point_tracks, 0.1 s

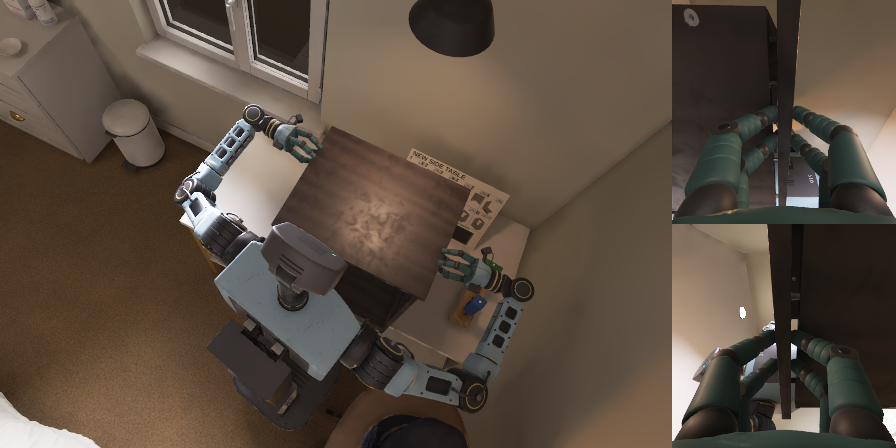R 291 97 1207, -92 -38 7, -9 41 91, 10, tips 18 -14 131, 19 12 130, -19 14 131, -19 -13 132. L -61 -211 1313, 84 52 -15, 8 -41 -91, 10, tips 18 14 131, 19 -12 130, -19 -13 131, -19 14 132. Base. Camera 2448, 8 -40 -91
0: (481.6, 275.3, 1.198)
1: (442.2, 256.5, 1.194)
2: (438.8, 260.1, 1.221)
3: (0.018, -0.014, 0.131)
4: (0.019, 0.012, 0.130)
5: (-0.019, 0.014, 0.131)
6: (-0.019, -0.013, 0.132)
10: (281.6, 133.2, 1.331)
11: (314.8, 149.9, 1.299)
12: (314.4, 155.4, 1.327)
13: (0.018, 0.014, 0.131)
14: (0.019, -0.012, 0.130)
15: (-0.019, -0.013, 0.131)
16: (-0.019, 0.014, 0.132)
base: (0.000, 0.000, 0.000)

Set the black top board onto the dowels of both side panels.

0: (482.5, 276.2, 1.198)
1: (442.4, 258.0, 1.199)
2: (440.1, 260.4, 1.217)
3: (0.018, -0.008, 0.129)
4: (0.019, 0.005, 0.127)
5: (-0.019, 0.002, 0.126)
6: (-0.019, -0.004, 0.129)
10: (280.6, 133.1, 1.333)
11: (313.6, 150.7, 1.305)
12: (313.3, 154.4, 1.324)
13: (0.018, 0.008, 0.129)
14: (0.019, -0.005, 0.127)
15: (-0.019, -0.003, 0.127)
16: (-0.019, 0.005, 0.128)
